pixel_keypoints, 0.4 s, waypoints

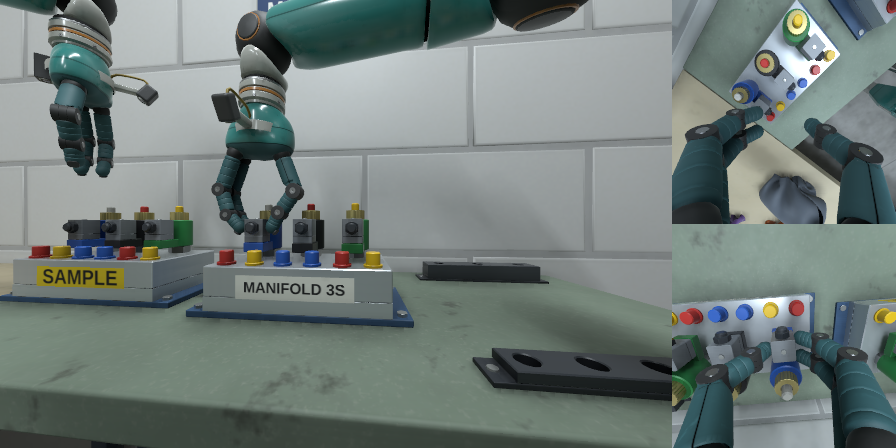R -104 -3 298, -4 100 -1, -99 -3 13, 22, tips 0 -21 145, 12 19 147, -12 19 147. L -357 -89 318, 0 100 1, 55 1 -83, 45, tips 0 31 145, 12 -31 147, -12 -31 146. Base. Head 6 0. Camera 105, 0 -100 0

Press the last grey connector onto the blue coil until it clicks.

R425361502442495499403494505t500494501i500508500m500507499 L248279501239396495258413506t500501500i500500500m500500500 B500500500 E500500
